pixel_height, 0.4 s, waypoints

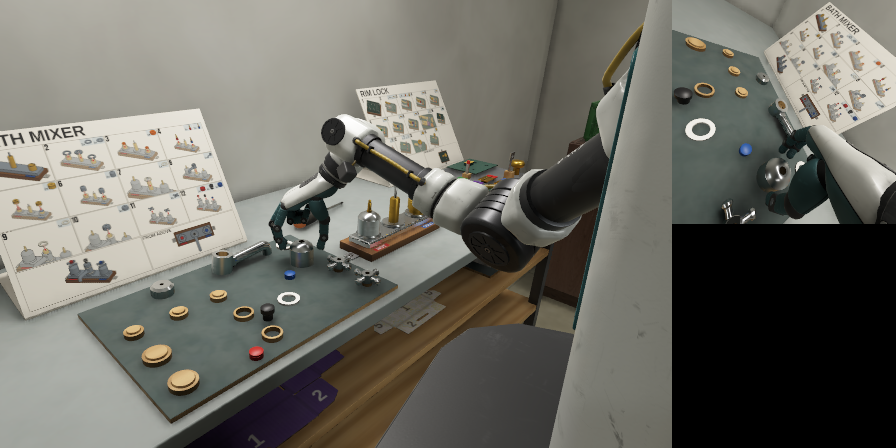R -58 383 799, 0 100 -1, -100 0 7, 57, tips 15 11 124, 24 82 125, 6 83 125, -10 40 66, -22 39 60. Base. Camera 434, 1 39 92, 100 -2 0

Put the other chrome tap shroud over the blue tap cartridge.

R301248037500500500501t500499500i500500500m500500500r500500500l500500499 B500500500
